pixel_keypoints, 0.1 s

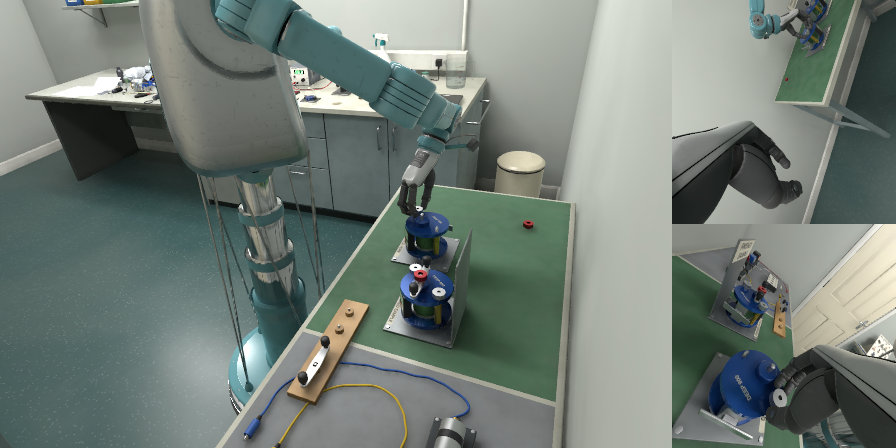R 197 -38 1064, 9 84 53, -75 41 -52, 25, tips 15 27 124, 24 67 125, 6 67 125. L 109 -433 1500, 33 64 69, -70 -33 64, 11, tips 16 -28 124, 16 -65 125, 6 -43 74. Base. Camera 656, -9 -84 -53

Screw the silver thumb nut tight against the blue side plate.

R581407500586471498575480502t501504500i500498500m500497500 L521260500t500500500i500501500m500500499
